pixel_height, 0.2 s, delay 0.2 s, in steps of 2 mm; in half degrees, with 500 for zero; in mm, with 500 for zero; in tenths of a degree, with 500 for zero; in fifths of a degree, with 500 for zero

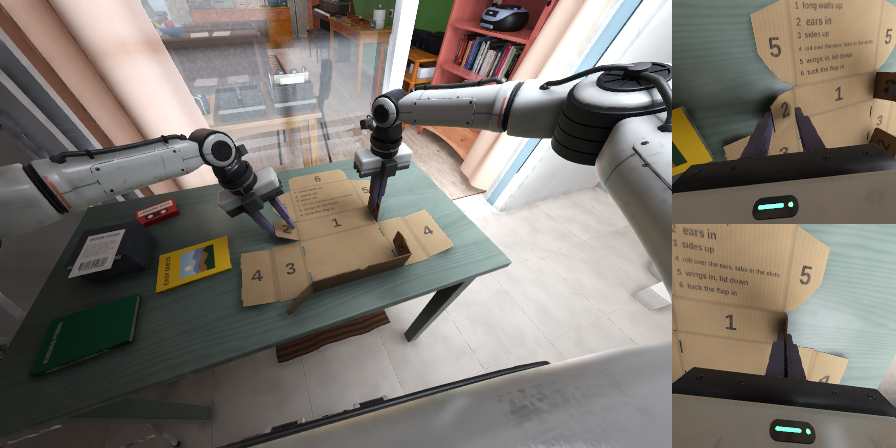R 112 442 469, 1 100 0, 95 -1 30, 2. L -143 455 388, 29 95 10, 91 -31 29, 40. Base. Head -12 49. Camera 1296, 0 75 66, 100 0 0

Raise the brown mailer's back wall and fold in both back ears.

R374203426500500501498 L298216433500500500499 B500500500 E500500
